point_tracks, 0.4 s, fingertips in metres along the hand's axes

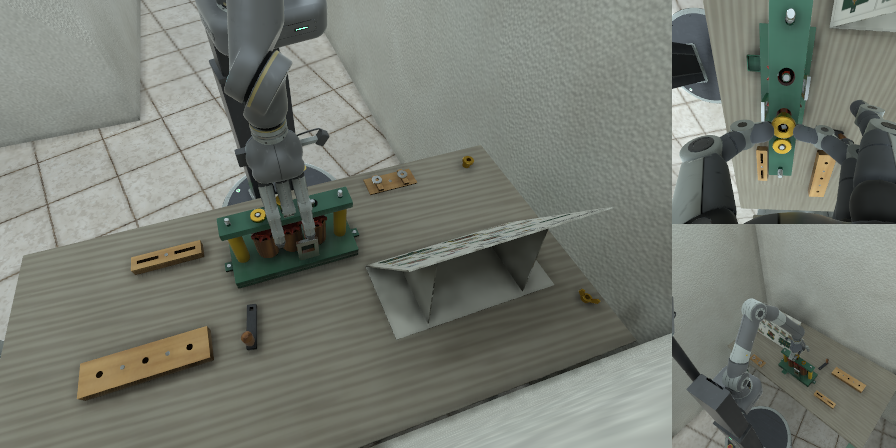R -110 -54 718, 0 56 83, 31 79 -53, 23, tips 0 -25 159, 30 95 176, 0 22 160, -30 95 176. Base. Camera 781, 0 -56 -83
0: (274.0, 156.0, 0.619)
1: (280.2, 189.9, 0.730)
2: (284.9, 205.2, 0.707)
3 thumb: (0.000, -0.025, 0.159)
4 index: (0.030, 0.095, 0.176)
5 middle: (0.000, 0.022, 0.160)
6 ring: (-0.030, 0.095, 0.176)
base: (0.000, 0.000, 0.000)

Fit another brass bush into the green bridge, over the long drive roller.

0: (275.4, 161.9, 0.631)
1: (282.0, 196.9, 0.738)
2: (285.1, 207.0, 0.723)
3 thumb: (0.000, -0.009, 0.150)
5 middle: (0.000, -0.001, 0.147)
6 ring: (-0.030, 0.096, 0.176)
